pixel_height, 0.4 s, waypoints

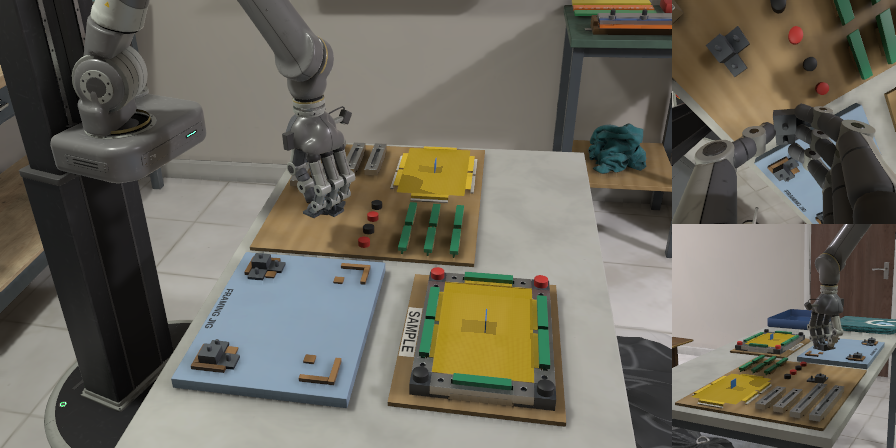R -70 670 1265, 2 100 -2, 67 -3 -74, 25, tips 0 -23 175, 30 22 178, 0 25 179, -30 18 176. Camera 782, -3 50 86, 100 5 0

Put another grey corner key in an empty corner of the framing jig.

R329209115498562500485t500509497i500495498m500491498r500500500
